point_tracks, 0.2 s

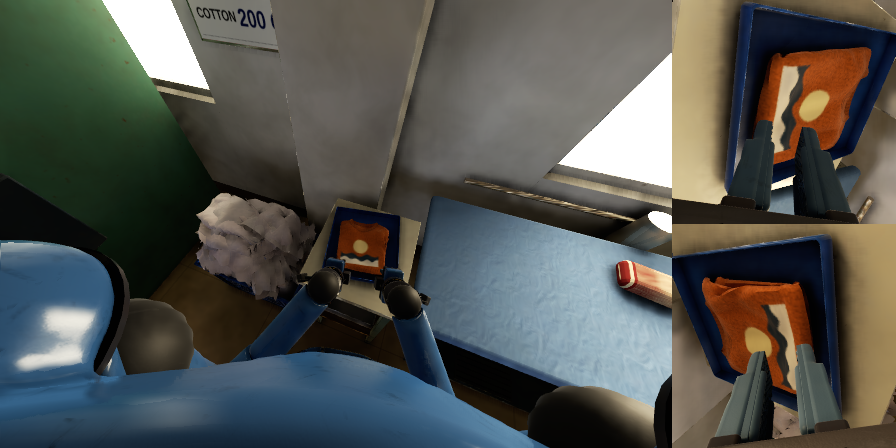R 159 172 736, 2 -3 100, -14 99 3, 21. L 14 150 750, 19 1 98, 14 -99 -2, 20. Base. Head 10 55. Camera 1682, 0 -57 -82
0: (392.1, 286.8, 0.616)
1: (384.2, 269.3, 0.735)
2: (382.4, 281.6, 0.737)
10: (331.7, 276.1, 0.632)
11: (340.0, 262.1, 0.749)
12: (338.3, 273.8, 0.750)
base: (0.000, 0.000, 0.000)
head: (0.176, 0.961)

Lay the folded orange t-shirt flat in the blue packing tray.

0: (398.1, 288.5, 0.609)
1: (390.2, 264.4, 0.728)
2: (386.5, 288.9, 0.730)
10: (325.9, 275.7, 0.629)
11: (335.9, 256.0, 0.746)
12: (332.6, 279.2, 0.747)
